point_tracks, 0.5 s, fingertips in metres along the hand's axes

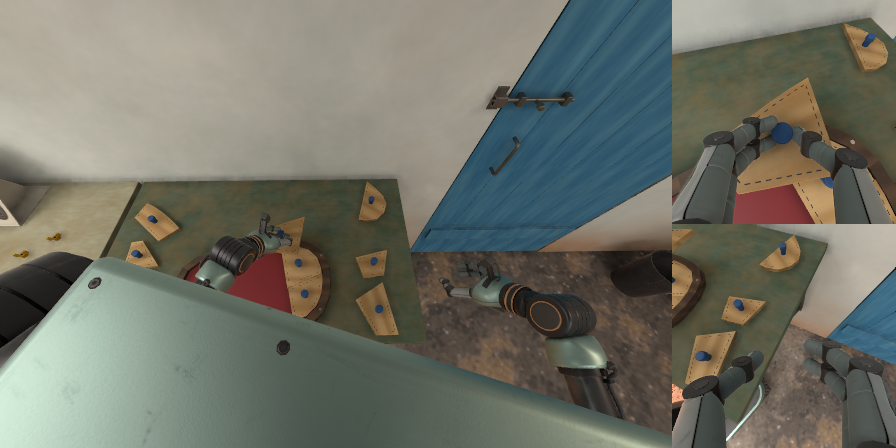R 310 136 633, -30 -8 95, 88 -41 24, 44, tips 0 -31 146, 12 30 147, -12 29 146. L -173 33 755, 23 -15 96, 94 30 -17, 13, tips 0 15 145, 12 -15 147, -12 -15 146. Base. Camera 776, 0 -51 -86
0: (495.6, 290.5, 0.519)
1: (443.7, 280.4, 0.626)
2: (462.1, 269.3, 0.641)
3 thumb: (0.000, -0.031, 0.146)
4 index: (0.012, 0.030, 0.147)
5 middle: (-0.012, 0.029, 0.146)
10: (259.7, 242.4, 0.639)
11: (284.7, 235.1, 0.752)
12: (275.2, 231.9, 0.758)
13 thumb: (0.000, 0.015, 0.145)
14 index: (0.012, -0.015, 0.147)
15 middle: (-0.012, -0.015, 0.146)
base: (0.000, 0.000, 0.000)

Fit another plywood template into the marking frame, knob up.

0: (494.9, 290.9, 0.518)
1: (443.1, 280.7, 0.624)
2: (461.5, 269.6, 0.639)
3 thumb: (0.000, -0.030, 0.145)
4 index: (0.012, 0.029, 0.147)
10: (258.8, 242.7, 0.639)
11: (282.1, 234.7, 0.752)
12: (276.3, 232.8, 0.756)
13 thumb: (0.000, -0.002, 0.138)
14 index: (0.012, -0.001, 0.141)
15 middle: (-0.012, -0.003, 0.142)
base: (-0.059, 0.118, -0.009)
